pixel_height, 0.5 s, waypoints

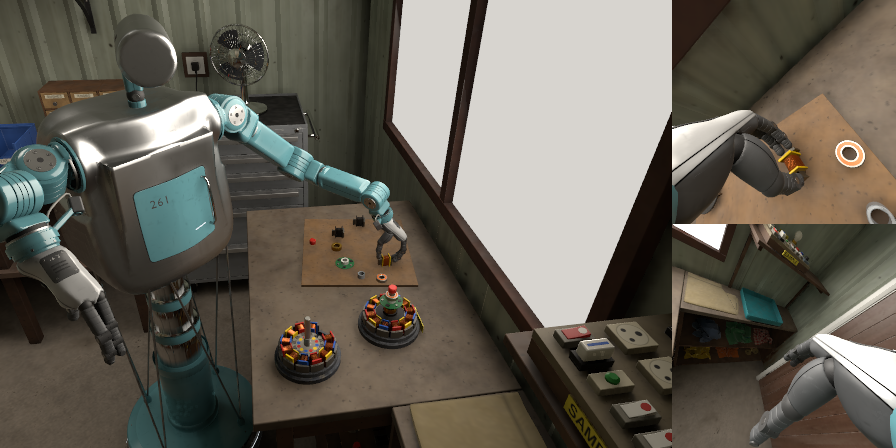R -344 523 513, 0 100 0, 79 0 -62, 96, tips 15 -12 123, 21 106 124, 4 106 125. L 186 915 1251, -26 97 -6, -94 -26 -20, 39, tips 15 -20 124, 24 -74 126, 6 -74 125. Base. Camera 960, 1 54 84, 100 -2 0

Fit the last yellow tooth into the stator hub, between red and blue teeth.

R092331437 L386255044500500500476t500491500i500508500m500507500 B500500500
